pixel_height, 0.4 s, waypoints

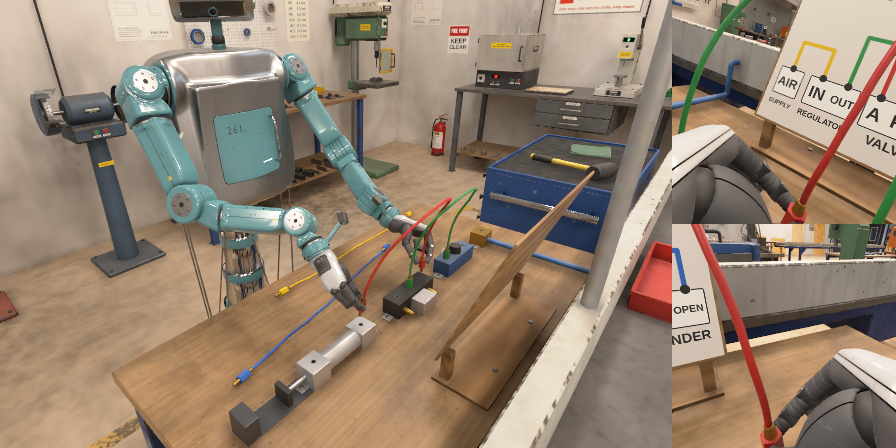R 42 546 729, 62 79 -1, -1 0 -100, 4, tips 14 33 125, 16 59 125, 7 45 63. L 211 550 916, 7 57 -82, -100 0 -9, 4, tips 13 -34 124, 16 -60 125, 7 -45 63. Base. Camera 653, -1 44 90, 100 2 0

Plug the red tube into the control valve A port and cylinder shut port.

R361310084500500500496t501510497i502491498m500500500 L420264085500500500496t500493498i501507498m500500501
